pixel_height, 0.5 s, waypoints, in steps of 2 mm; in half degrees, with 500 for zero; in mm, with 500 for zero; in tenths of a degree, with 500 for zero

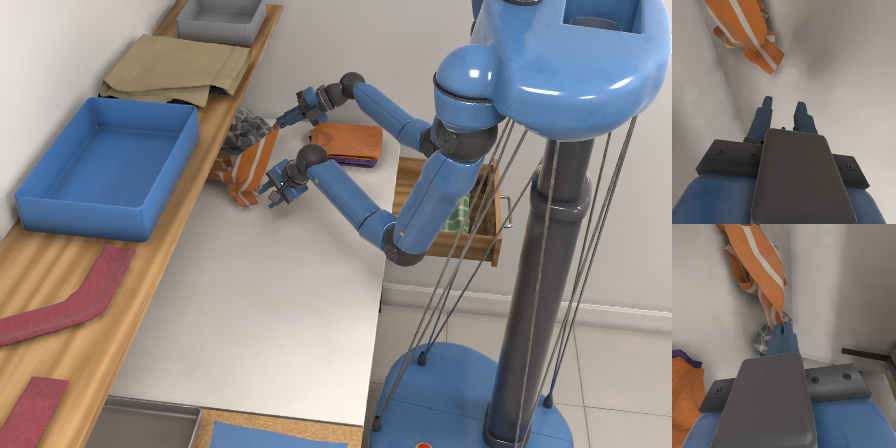R -131 1182 1977, -88 47 -11, -46 -88 -6, 2. L -148 1229 1687, -50 77 39, 61 64 -48, 33. Base. Camera 2083, 1 62 79, 100 -2 0

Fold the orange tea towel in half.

R281121451500500500498 L257184416499506498474 B500500500
